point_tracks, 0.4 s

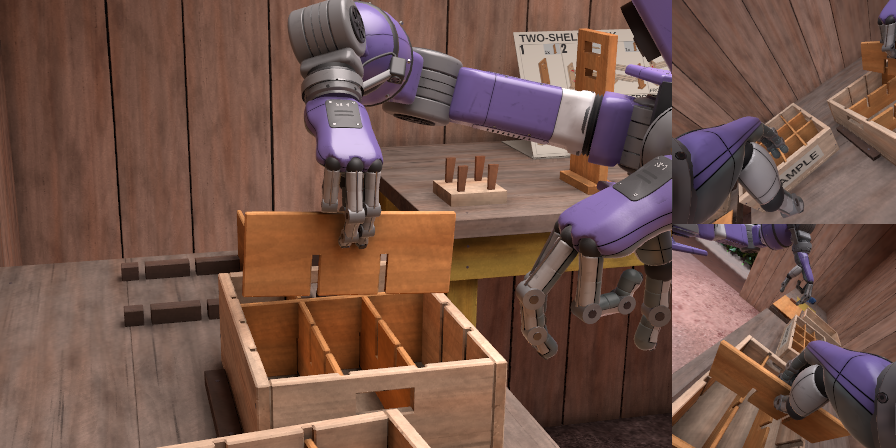R 16 9 1039, -6 97 25, 22 25 -94, 2, tips 15 38 124, 24 55 125, 7 55 125, -10 43 56. L 187 79 727, -6 94 32, 98 0 18, 64, tips 15 -7 125, 24 -85 126, 7 -86 125, -10 -40 66. Base. Camera 506, 0 -96 -29
0: (358.3, 116.4, 1.010)
1: (348.1, 229.3, 1.050)
2: (353.0, 234.8, 1.029)
3: (0.015, 0.038, 0.124)
4: (0.024, 0.055, 0.125)
5: (0.007, 0.055, 0.125)
6: (-0.010, 0.043, 0.056)
10: (619.6, 172.4, 0.688)
11: (647.6, 331.1, 0.735)
12: (539.3, 333.3, 0.719)
13: (0.015, -0.007, 0.125)
14: (0.024, -0.085, 0.126)
15: (0.007, -0.086, 0.125)
16: (-0.010, -0.040, 0.066)
base: (0.000, 0.000, 0.000)

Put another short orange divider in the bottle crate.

0: (357.6, 131.2, 1.016)
1: (346.6, 243.3, 1.054)
2: (351.2, 248.5, 1.035)
3: (0.016, 0.053, 0.118)
4: (0.022, 0.047, 0.122)
5: (0.005, 0.048, 0.121)
6: (-0.010, 0.043, 0.055)
10: (619.7, 172.5, 0.688)
11: (647.5, 331.2, 0.734)
12: (539.5, 333.3, 0.719)
14: (0.024, -0.086, 0.125)
